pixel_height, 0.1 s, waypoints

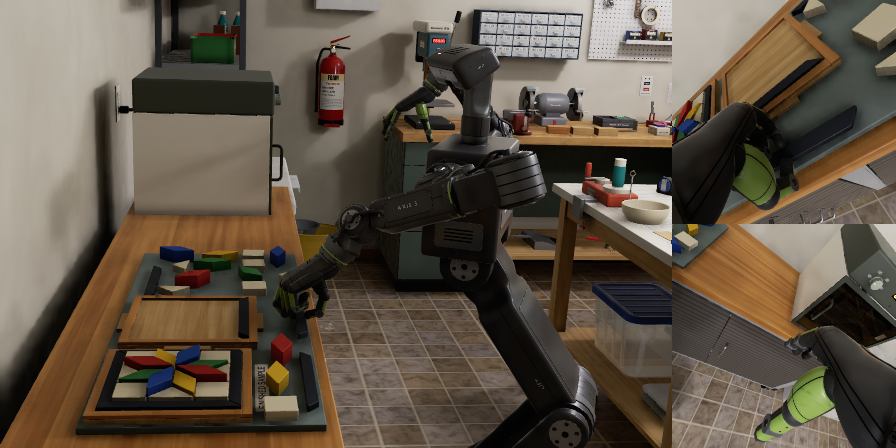R 209 354 2304, 1 100 0, -100 1 6, 96, tips 15 -12 123, 21 106 124, 4 106 125, -13 107 122, -28 104 102. L -46 593 1524, 0 100 0, 100 0 10, 6, tips 18 -32 107, 18 -61 108, 6 -43 67, -10 -40 60, -21 -40 54. Base. Camera 615, 1 25 97, 100 -4 0

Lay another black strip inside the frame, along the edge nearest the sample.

R407136261500501500500t500500500 L295310043500500500494t500497498i500503498m500500499r500499499l500500500 B500500500
